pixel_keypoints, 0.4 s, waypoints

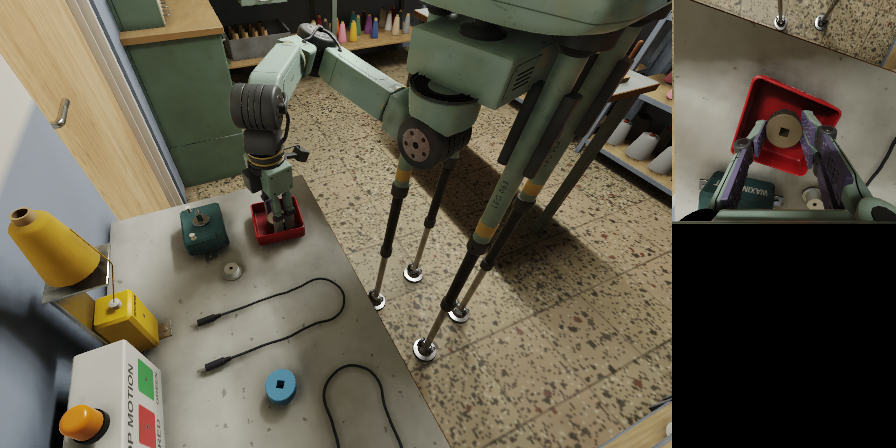R -124 -16 693, -1 68 74, 63 57 -52, 42. Base. Camera 530, 1 -67 -74

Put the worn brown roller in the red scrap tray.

R433421501432474505450503497 B500500500
